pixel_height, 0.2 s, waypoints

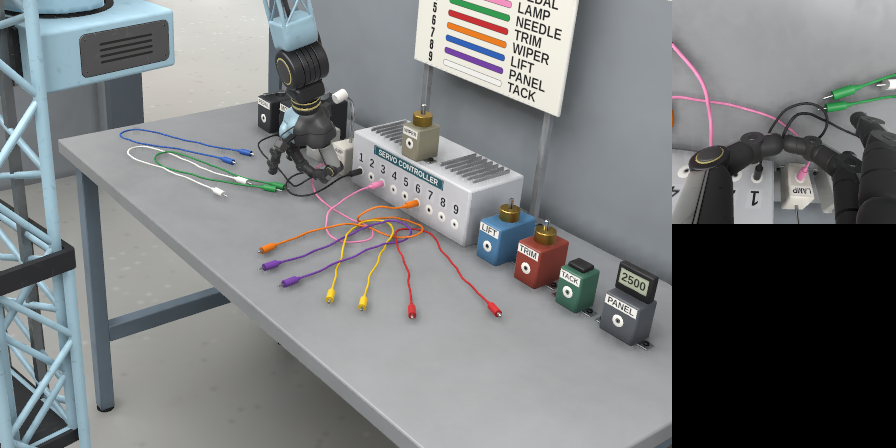R -10 817 1844, 11 96 25, -77 -7 63, 0, tips 0 -13 158, 30 95 176, 0 7 161, -30 95 176. Camera 866, 2 45 89, 100 -4 0

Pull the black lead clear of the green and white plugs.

R317180035501500500500t500506497i500500500m500490494r500500500
